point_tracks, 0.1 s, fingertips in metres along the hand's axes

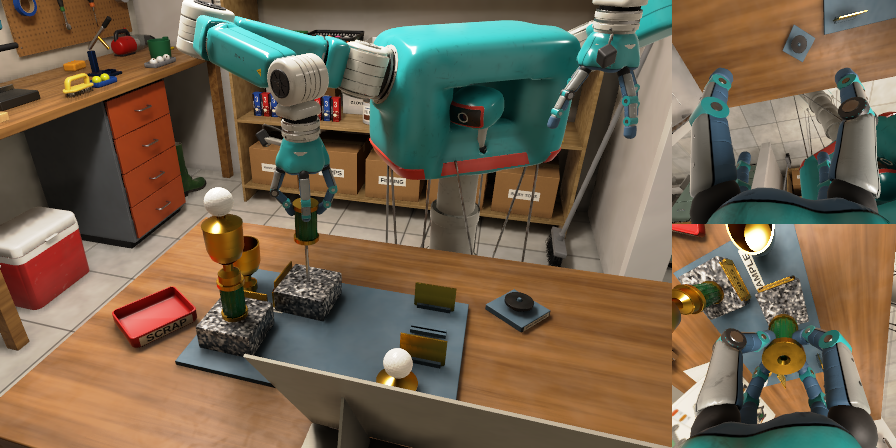R -52 -26 844, 2 88 48, 99 -7 8, 30, tips 0 -22 122, 21 0 122, 0 22 122, -23 0 122. L 403 -167 784, 2 88 48, -96 15 -23, 126, tips 0 73 123, 73 0 123, 0 -73 123, -73 0 123. Camera 586, -2 -88 -48
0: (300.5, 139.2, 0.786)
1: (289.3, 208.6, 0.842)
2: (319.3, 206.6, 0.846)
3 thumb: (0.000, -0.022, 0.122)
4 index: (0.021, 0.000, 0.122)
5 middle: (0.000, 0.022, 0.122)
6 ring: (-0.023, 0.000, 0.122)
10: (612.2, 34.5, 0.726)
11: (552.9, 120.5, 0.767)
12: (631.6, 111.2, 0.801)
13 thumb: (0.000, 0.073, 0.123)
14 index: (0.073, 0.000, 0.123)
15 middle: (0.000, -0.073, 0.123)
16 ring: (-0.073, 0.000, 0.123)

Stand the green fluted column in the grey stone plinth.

0: (299.7, 143.8, 0.792)
1: (293.7, 212.4, 0.847)
2: (314.8, 210.8, 0.850)
3 thumb: (0.000, -0.005, 0.114)
4 index: (-0.004, 0.002, 0.108)
5 middle: (0.000, -0.004, 0.108)
6 ring: (0.004, 0.002, 0.107)
10: (612.0, 34.4, 0.726)
11: (552.6, 120.3, 0.767)
12: (631.4, 111.1, 0.801)
